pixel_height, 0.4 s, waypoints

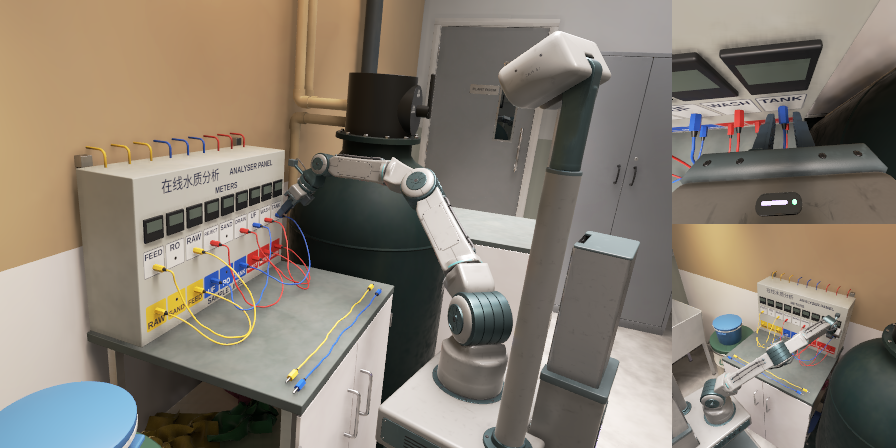R -149 402 1502, -58 77 25, 39 -1 92, 25. Base. Camera 605, 2 28 96, 100 -7 0

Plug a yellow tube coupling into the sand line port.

R299207229500475500500 B500500501
